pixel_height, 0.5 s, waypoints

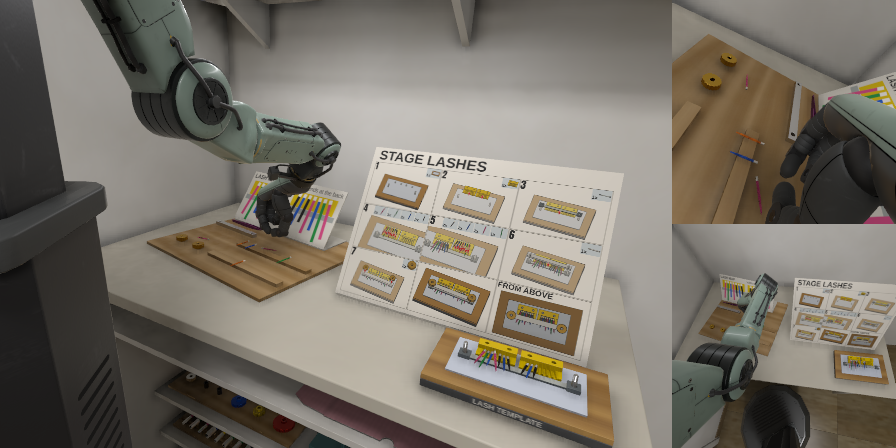R -139 344 930, -7 100 -4, -63 -2 78, 0, tips 22 43 129, 25 70 131, 8 52 90, -13 49 80. Base. Camera 384, 1 32 95, 100 -3 0

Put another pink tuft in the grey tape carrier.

R271235040500500500507t500493500i499507500m500500500r500500499 B500500500
